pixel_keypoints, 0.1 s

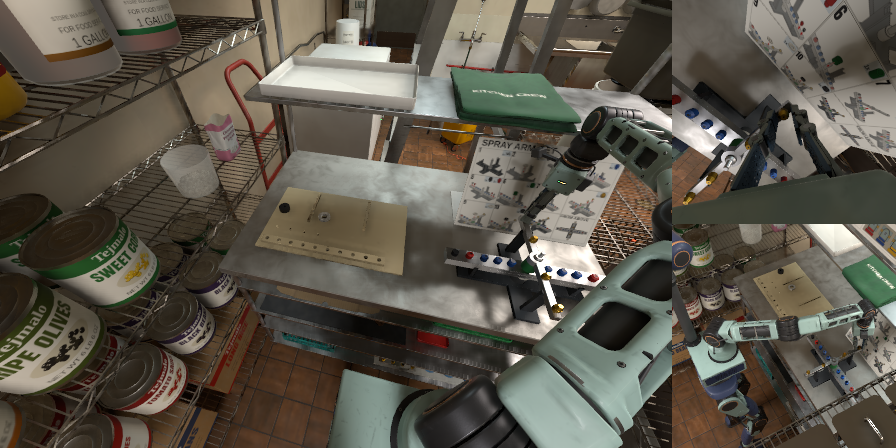R 577 -31 738, 1 63 77, 67 -58 46, 25. Base. Camera 677, 0 -66 -75

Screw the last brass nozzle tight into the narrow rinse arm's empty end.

R719437501694491495690475504 B500500500
